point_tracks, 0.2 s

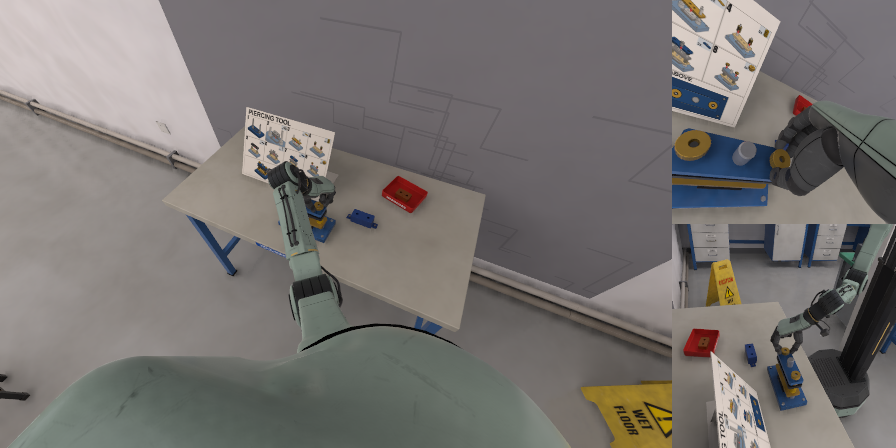R -63 -71 982, 0 59 81, 74 -55 39, 28, tips 19 32 148, 31 78 150, 7 79 150, -14 52 68. Base. Camera 1713, 0 -59 -81
0: (315.6, 179.6, 0.885)
1: (312.5, 206.8, 0.973)
2: (322.6, 200.0, 0.992)
3: (0.019, 0.032, 0.148)
4: (0.031, 0.078, 0.150)
5: (0.007, 0.079, 0.150)
6: (-0.014, 0.052, 0.068)
base: (0.000, 0.000, 0.000)

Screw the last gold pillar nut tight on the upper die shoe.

0: (315.8, 179.8, 0.885)
1: (313.4, 208.3, 0.969)
2: (321.7, 198.8, 0.995)
3: (0.018, 0.028, 0.148)
4: (0.031, 0.083, 0.150)
5: (0.007, 0.084, 0.150)
6: (-0.014, 0.051, 0.069)
